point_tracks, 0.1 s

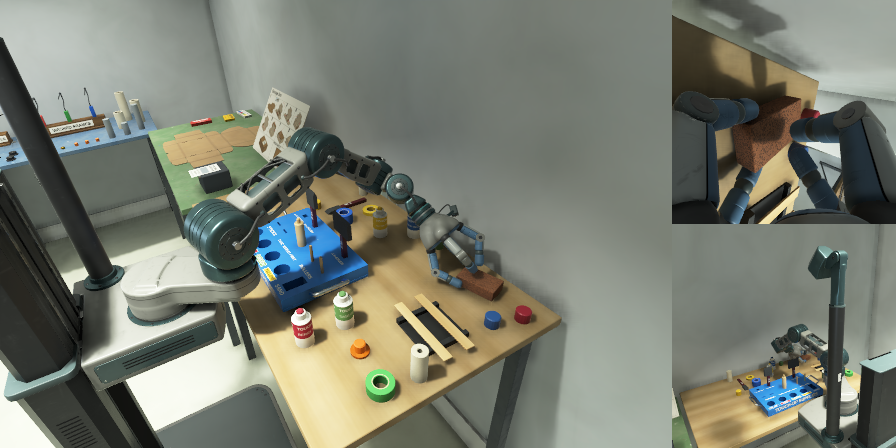R 328 107 957, 63 75 -20, -24 -5 -97, 49, tips 0 -47 157, 21 0 150, 0 21 150, -48 0 157. Base. Camera 676, -8 -84 -53
0: (437.0, 229.9, 0.981)
1: (470.0, 266.6, 0.990)
2: (472.5, 268.2, 0.924)
3: (0.000, -0.047, 0.157)
4: (0.021, 0.000, 0.150)
5: (0.000, 0.021, 0.150)
6: (-0.048, 0.000, 0.157)
base: (0.000, 0.000, 0.000)

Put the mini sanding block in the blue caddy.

0: (437.5, 222.8, 0.970)
1: (471.1, 260.1, 0.972)
2: (473.2, 261.0, 0.920)
3: (0.000, -0.029, 0.152)
4: (0.021, 0.000, 0.151)
5: (0.000, 0.020, 0.149)
6: (-0.019, 0.000, 0.149)
